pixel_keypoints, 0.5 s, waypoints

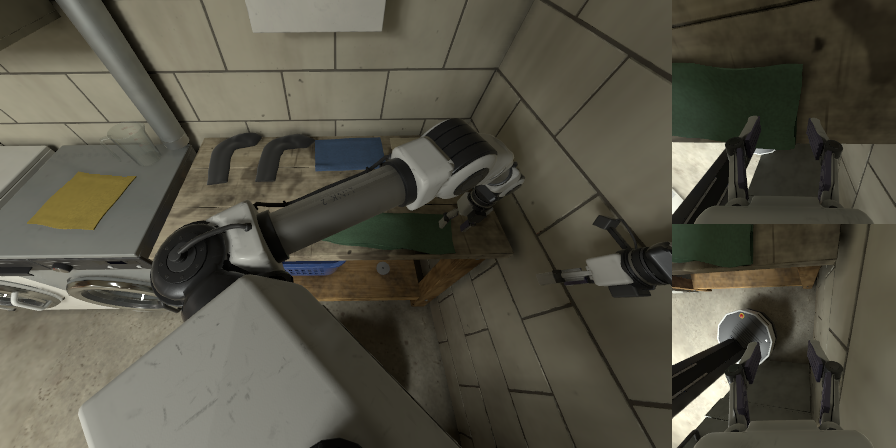R 502 126 524, -18 37 91, 98 6 17, 60. L 380 5 748, -13 52 84, 98 18 3, 60. Camera 1550, 0 -54 -84

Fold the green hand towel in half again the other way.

R788566501704580501732581501 L631483547624516539597508543
